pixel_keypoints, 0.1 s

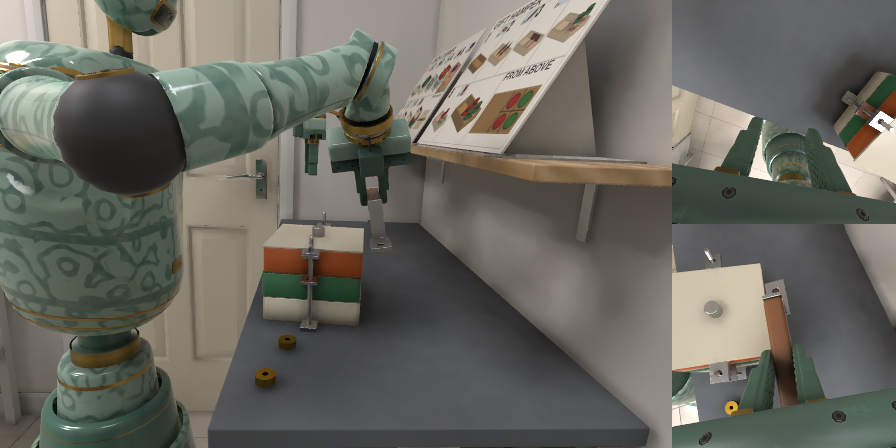R 59 -45 648, 13 67 73, 99 -11 -7, 19. L -62 -134 1010, -5 98 21, 23 22 -95, 44. Base. Camera 335, 4 -97 -22

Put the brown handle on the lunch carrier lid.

R514360560510451552526450554 L476342500 B500500500
